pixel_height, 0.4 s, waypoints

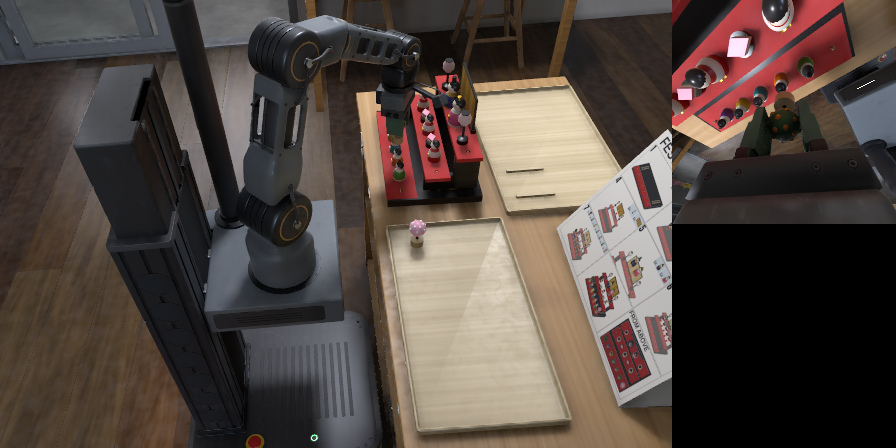R 96 819 1112, 0 100 -1, -36 -1 -93, 35. Base. Camera 962, -4 72 70, 100 6 0

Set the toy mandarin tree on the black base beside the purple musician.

R389088132501465500494 B500500500
